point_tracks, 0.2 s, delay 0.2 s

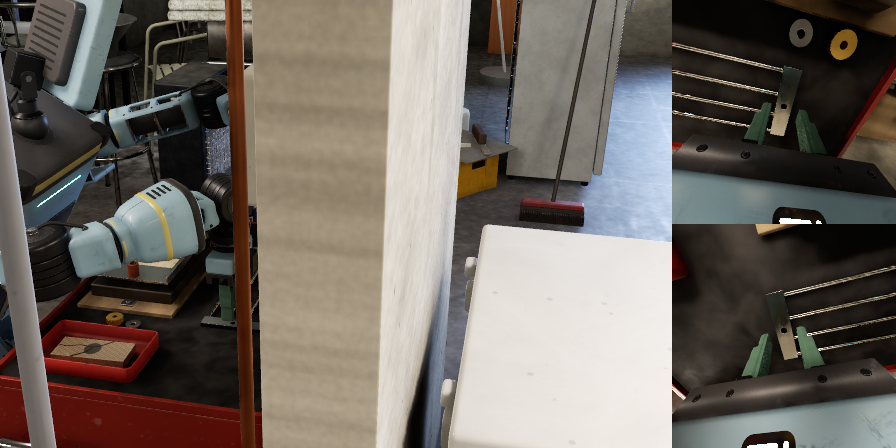R -182 146 1543, -1 91 41, 21 -40 89, 36. L -119 30 1809, -2 92 40, 22 -38 90, 36. Base. Camera 798, 1 -91 -40
0: (228.4, 244.7, 1.494)
1: (225.8, 314.5, 1.518)
2: (236.0, 298.9, 1.568)
10: (276.9, 183.0, 1.761)
11: (280.8, 232.4, 1.834)
12: (273.2, 243.3, 1.783)
base: (0.000, 0.000, 0.000)

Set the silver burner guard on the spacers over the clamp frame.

0: (228.3, 246.6, 1.495)
1: (225.8, 316.3, 1.519)
2: (236.0, 300.7, 1.569)
10: (276.8, 184.3, 1.762)
11: (280.5, 233.7, 1.835)
12: (273.1, 244.6, 1.785)
